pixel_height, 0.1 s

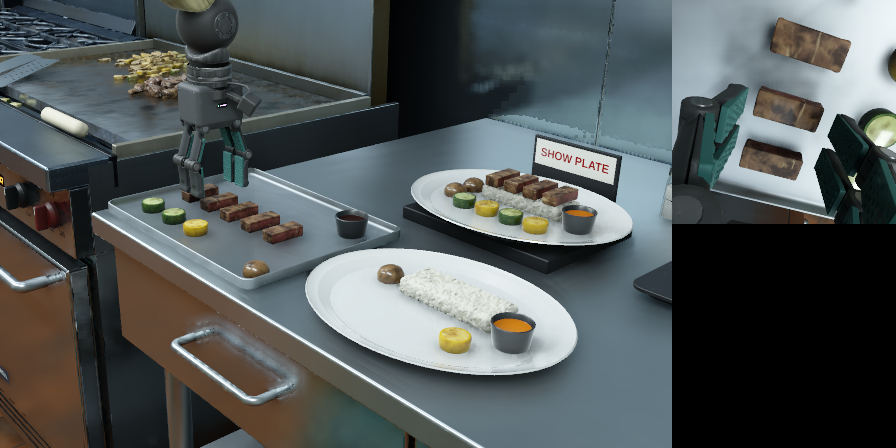R -176 411 1219, 0 100 0, -75 1 -66, 65. Camera 458, 1 37 93, 100 -2 0

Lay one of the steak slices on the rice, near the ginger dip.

R215188031
